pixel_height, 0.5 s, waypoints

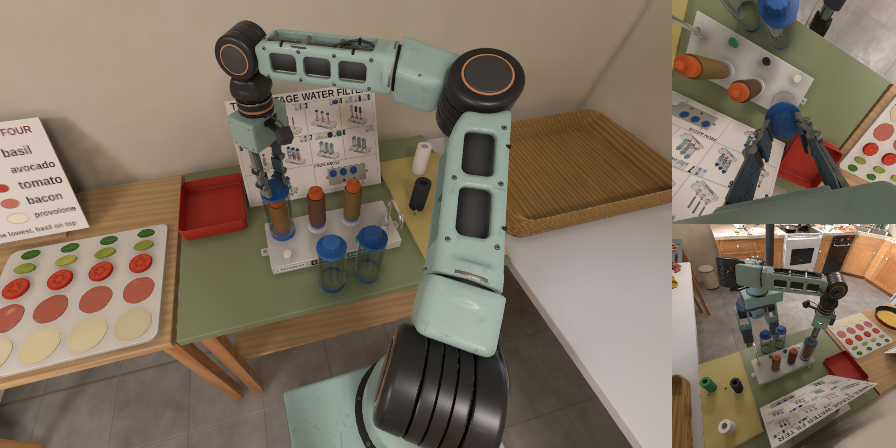R -142 493 510, 0 100 0, -53 0 -85, 36. Base. Head -15 52. Camera 715, 0 78 62, 100 0 0

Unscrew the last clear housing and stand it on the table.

R272181222500499500512 B500500500 E500500
